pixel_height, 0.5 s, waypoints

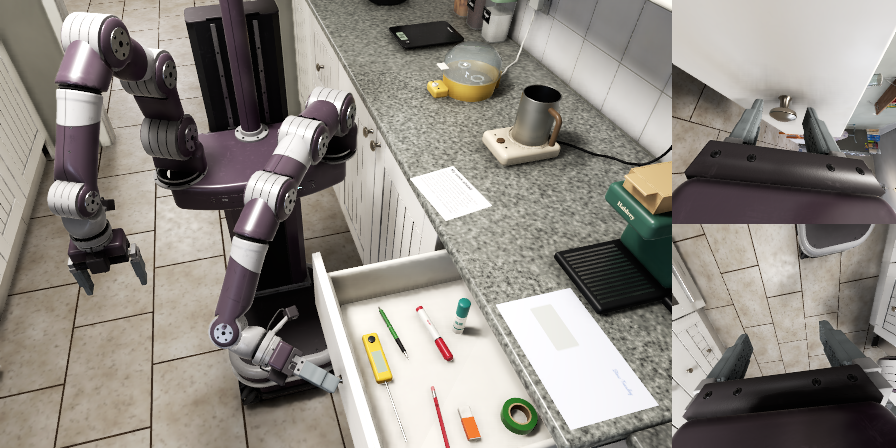R -457 771 634, -1 100 0, 97 1 24, 94. L -24 879 465, 88 31 -36, 13 -88 -46, 57. Camera 942, -1 70 72, 100 1 0

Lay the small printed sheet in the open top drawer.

R116281170500500499500 L308350113491485502504
